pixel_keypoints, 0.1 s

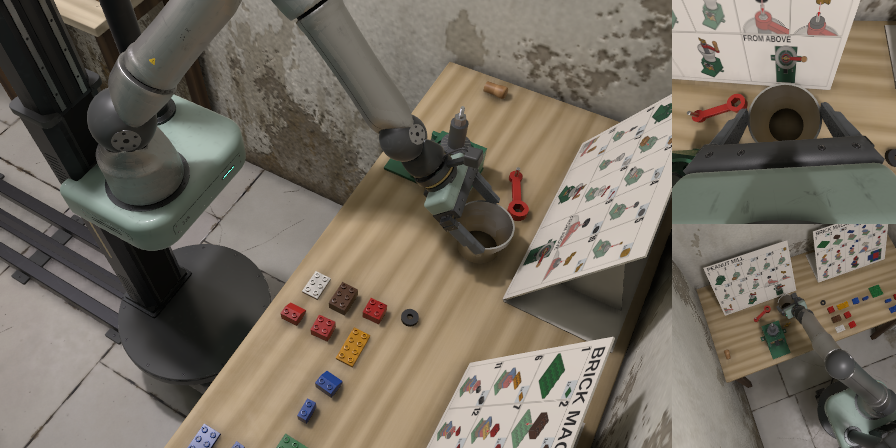R 259 -3 1107, 68 61 41, -36 76 -53, 104. Camera 1765, -3 -58 -82

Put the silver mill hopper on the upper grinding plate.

R605426493654456491639529496
